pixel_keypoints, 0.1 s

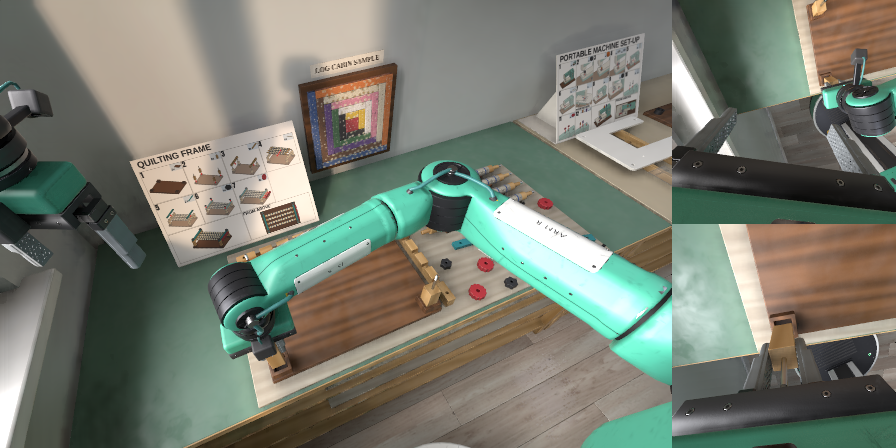R -122 237 588, 6 66 75, 93 -31 21, 27. L -296 37 367, 5 66 75, 100 1 -7, 110. Base. Camera 709, -5 -66 -75

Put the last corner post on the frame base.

R421650517431692519441686510 L165426501303546501200542501 B500500500
